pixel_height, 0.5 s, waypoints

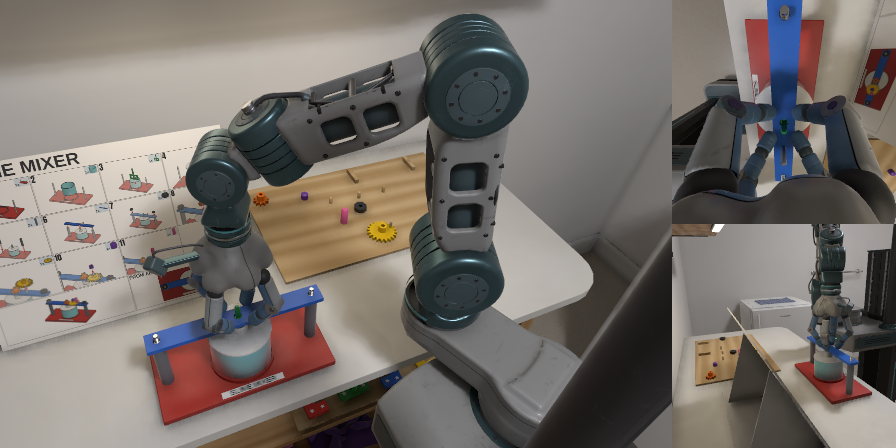R -111 605 473, 0 100 0, 34 0 94, 36, tips 0 -28 156, 27 0 156, 0 27 156, -28 0 156. Base. Camera 736, 4 66 75, 100 -6 0

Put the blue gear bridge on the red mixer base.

R236311128500500500486t500517492i473500485m500474486r527500485 B500500500
